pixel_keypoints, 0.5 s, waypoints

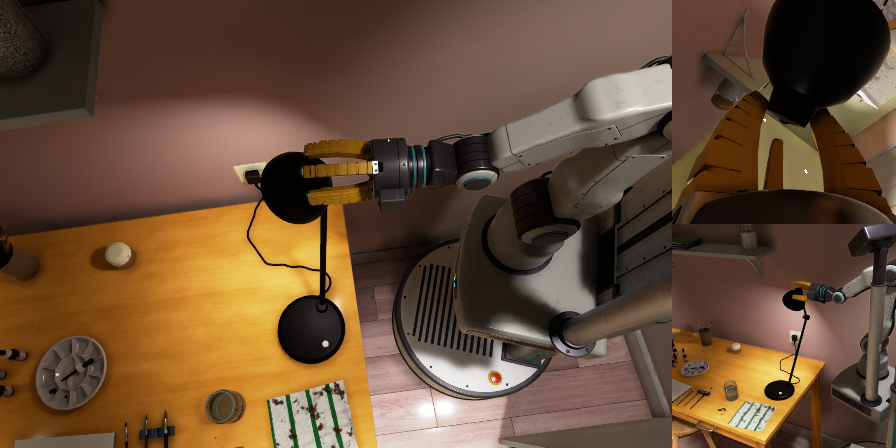R -42 -75 692, -100 6 5, 8 84 54, 56. Camera 1910, -6 -38 -92

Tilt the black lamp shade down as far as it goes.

R551414501467372496473466506
